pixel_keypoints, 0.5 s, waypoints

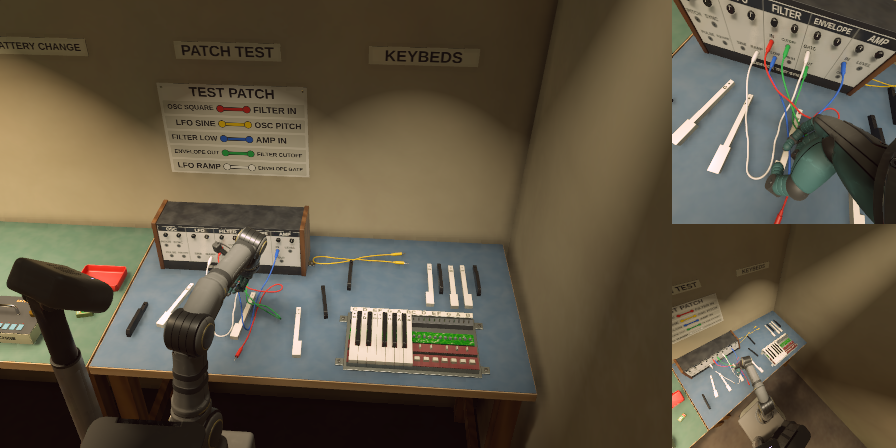R -284 192 1675, -50 84 19, 29 -5 96, 11, tips 14 23 91, 14 56 91, 6 36 62. Base. Camera 1244, 0 -81 -58

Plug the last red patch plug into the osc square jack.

R420581499406647485401641482t500500500i500500500m500500499 B500500500
